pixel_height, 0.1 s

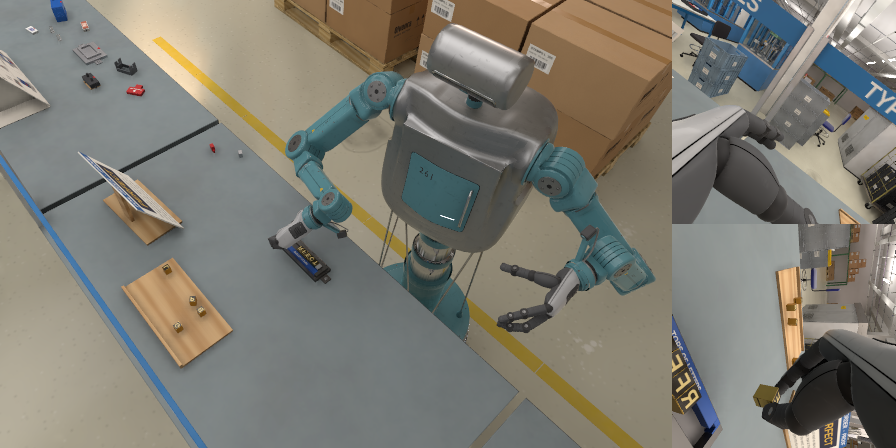R -125 1165 843, -49 75 45, -69 -1 -72, 6, tips 15 31 124, 16 60 125, 7 45 65. L 362 867 506, -95 25 21, 20 -8 98, 96, tips 15 12 123, 21 -106 124, 4 -106 125. Base. Camera 1251, 3 79 61, 100 -3 0

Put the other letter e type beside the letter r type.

R287235082501506499494t501507498i501494498m500500500 L505293384 B500500500
